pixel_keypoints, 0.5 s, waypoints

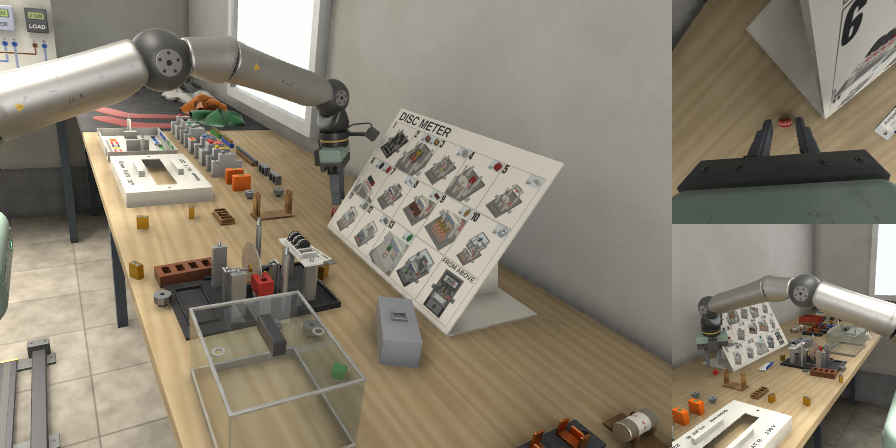R 5 -62 1108, 7 93 35, -19 36 -91, 32. Base. Camera 414, 10 -92 -38

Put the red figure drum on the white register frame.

R497400511502471509497482510 B500500500
